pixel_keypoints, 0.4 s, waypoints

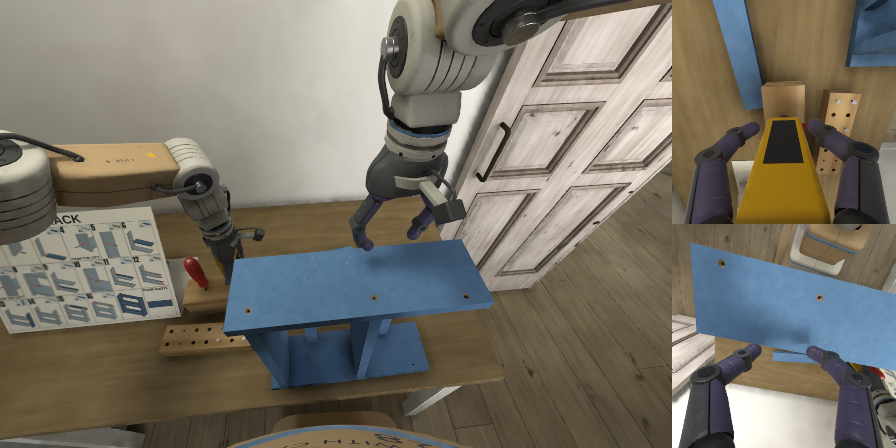R 78 18 387, 0 66 75, -96 21 -19, 52, tips 0 -35 146, 0 34 147. L -235 110 659, 1 67 75, 14 74 -66, 56, tips 0 36 146, 0 -37 146. Base. Camera 706, 0 -66 -75

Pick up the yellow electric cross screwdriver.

R571415500578509501528526499i500500500 L387520500401583507404551493t500492500i500508500 B500500500
